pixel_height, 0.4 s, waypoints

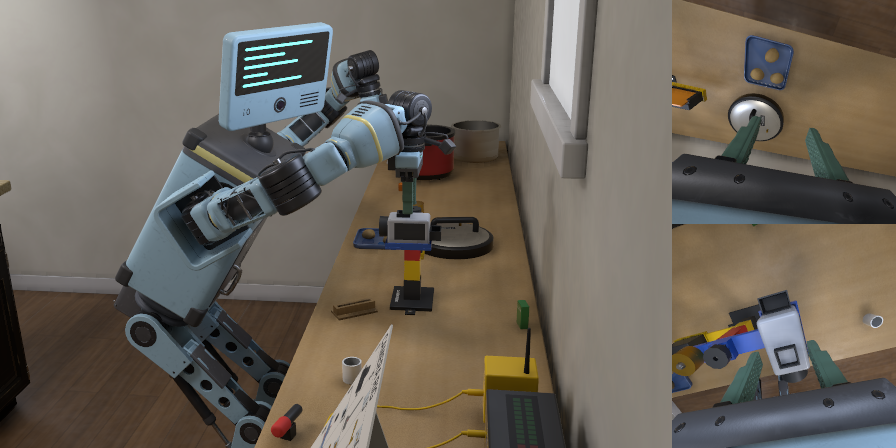R 144 510 1567, 0 100 -1, -20 -1 -98, 58. L 111 492 2154, 21 98 -4, 16 1 99, 58. Base. Camera 792, -1 33 94, 100 3 0

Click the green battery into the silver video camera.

R419188306501545504496 L379135300 B500500500
